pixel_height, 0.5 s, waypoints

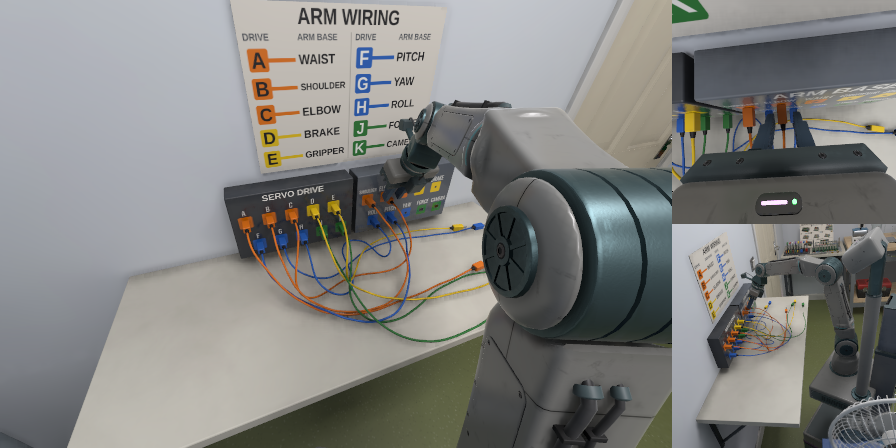R 142 323 575, -18 86 47, 94 1 33, 26. Base. Head 6 36. Camera 464, 0 58 81, 100 0 0

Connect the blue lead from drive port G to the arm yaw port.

R428184178500551499500 B500500500
